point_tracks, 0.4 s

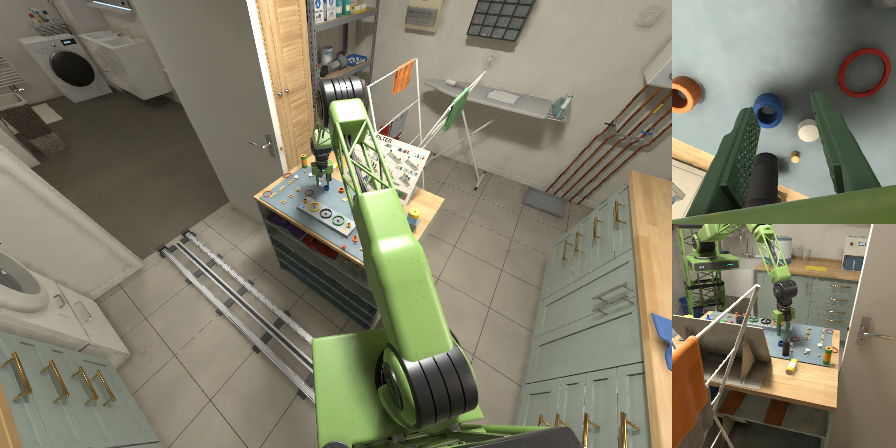R -73 -220 1302, 0 65 76, -98 16 -13, 44. Base. Head -8 50. Camera 1759, 0 -64 -77
0: (321.0, 165.6, 1.211)
1: (327.6, 182.8, 1.307)
2: (316.3, 184.3, 1.298)
base: (0.000, 0.000, 0.000)
head: (-0.139, 0.872)

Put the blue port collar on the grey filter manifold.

0: (324.3, 164.0, 1.229)
1: (330.6, 181.0, 1.325)
2: (319.5, 182.5, 1.316)
head: (-0.136, 0.872)
